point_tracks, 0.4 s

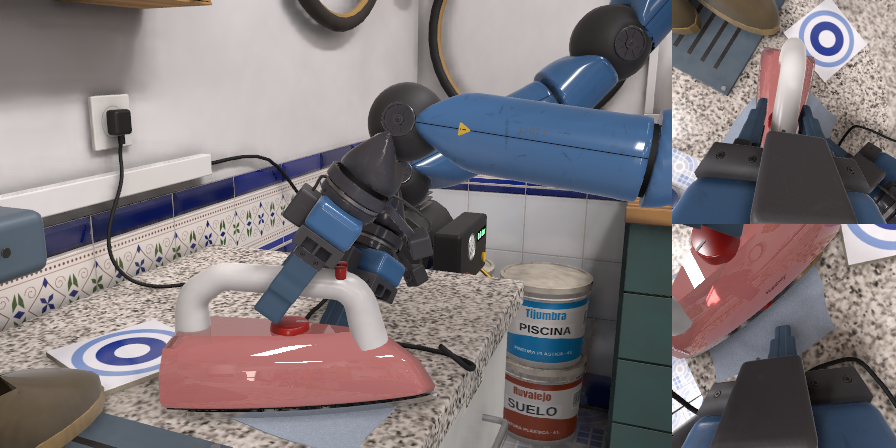R -10 144 820, -41 88 -22, -70 -16 69, 0. L -61 76 709, -58 78 24, 9 -24 97, 47. Camera 1208, -1 -97 -23
0: (366.7, 253.3, 0.846)
1: (332.4, 344.8, 0.813)
2: (320.9, 340.2, 0.827)
10: (343.5, 205.5, 0.679)
11: (281.6, 285.4, 0.741)
12: (270.4, 307.3, 0.676)

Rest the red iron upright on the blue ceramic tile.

0: (367.2, 255.3, 0.847)
1: (333.6, 347.1, 0.814)
2: (321.9, 342.4, 0.828)
10: (342.7, 205.7, 0.679)
11: (277.3, 292.9, 0.718)
12: (274.0, 299.5, 0.699)
